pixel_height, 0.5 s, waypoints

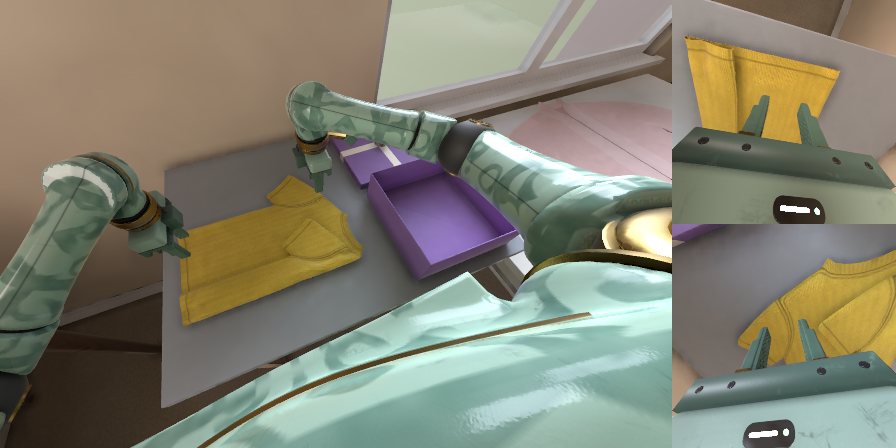R -53 443 411, -3 100 5, 37 6 -93, 40. L -340 444 226, -2 100 6, -36 -6 93, 40. Base. Head -25 58. Camera 533, 0 85 53, 100 0 0

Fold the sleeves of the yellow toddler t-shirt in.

R302165065494500497500 L191224064493500497500 B500500500
